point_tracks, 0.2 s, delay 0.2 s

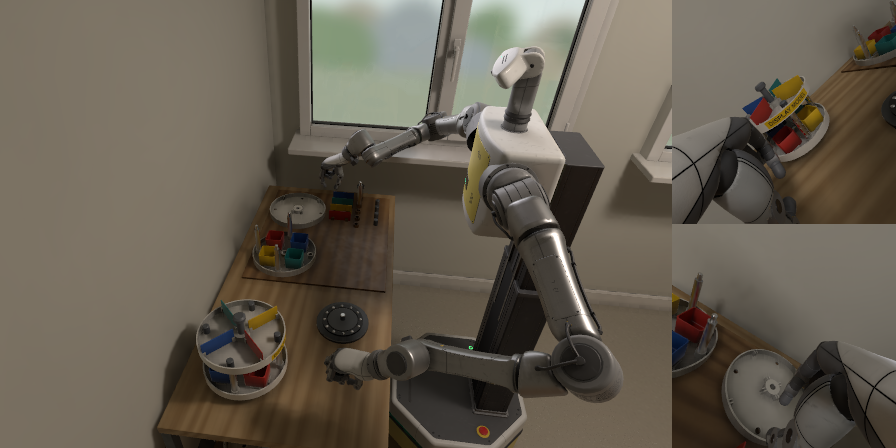R -23 -156 1802, -5 80 60, -97 -19 17, 15, tips 15 29 134, 16 74 135, 6 47 79, -11 43 71. L 15 389 1121, -22 74 64, 90 41 -17, 12, tips 16 -31 122, 18 -72 124, 7 -47 80, -11 -43 71. Base. Camera 1129, 2 -80 -59
0: (330.8, 157.9, 1.730)
1: (333.6, 185.1, 1.799)
2: (325.1, 183.5, 1.805)
3: (0.015, 0.029, 0.134)
4: (0.016, 0.074, 0.135)
5: (0.006, 0.047, 0.079)
6: (-0.011, 0.043, 0.071)
10: (352.5, 351.7, 1.044)
11: (346.7, 381.2, 1.118)
12: (335.1, 375.1, 1.123)
13: (0.016, -0.031, 0.122)
14: (0.018, -0.072, 0.124)
15: (0.007, -0.047, 0.080)
16: (-0.011, -0.043, 0.071)
base: (0.000, 0.000, 0.000)

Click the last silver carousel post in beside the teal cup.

0: (348.7, 151.0, 1.784)
1: (351.3, 177.8, 1.851)
2: (343.2, 176.2, 1.859)
3: (0.015, 0.028, 0.134)
10: (352.4, 351.8, 1.044)
11: (346.6, 381.2, 1.118)
12: (335.2, 375.3, 1.124)
13: (0.016, -0.030, 0.122)
15: (0.006, -0.048, 0.080)
